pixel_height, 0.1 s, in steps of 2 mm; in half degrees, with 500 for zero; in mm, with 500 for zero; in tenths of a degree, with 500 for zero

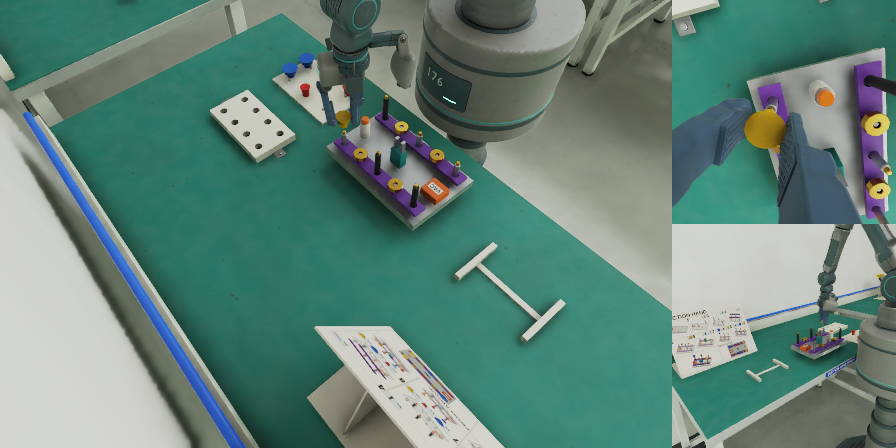R 6 692 710, 0 100 0, 99 0 16, 29. Base. Camera 1652, -3 84 54, 100 3 0

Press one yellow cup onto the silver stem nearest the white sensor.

R350121471500500500471 B500500500
